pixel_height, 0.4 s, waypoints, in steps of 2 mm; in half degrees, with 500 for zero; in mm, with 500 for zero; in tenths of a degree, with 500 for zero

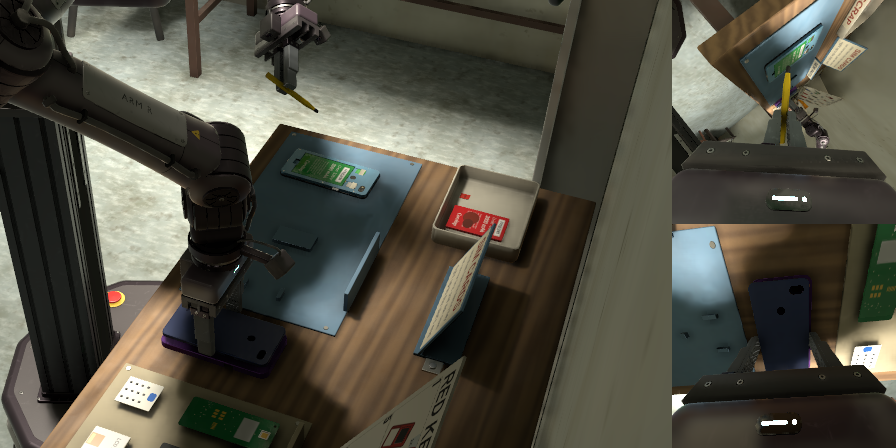R -112 931 886, -1 100 0, -35 0 -94, 71. L -45 860 1353, 4 39 -92, 65 -71 -27, 8. Base. Camera 1741, 3 65 76, 100 -4 0

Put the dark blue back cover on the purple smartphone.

R257241418499502502491 L285083441500500500492 B500500500
